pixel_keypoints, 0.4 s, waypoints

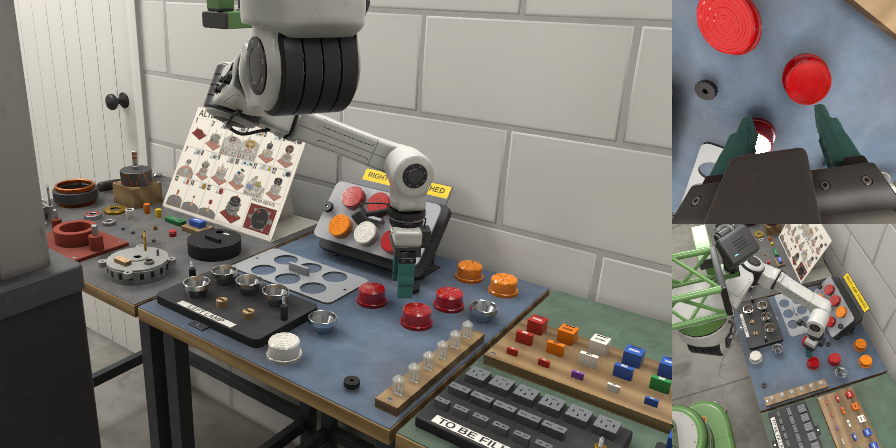R 127 113 1274, -2 94 34, 2 34 -94, 67. Base. Camera 613, 2 -94 -35

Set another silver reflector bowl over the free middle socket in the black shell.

R654513493643585494652615494 B500500500
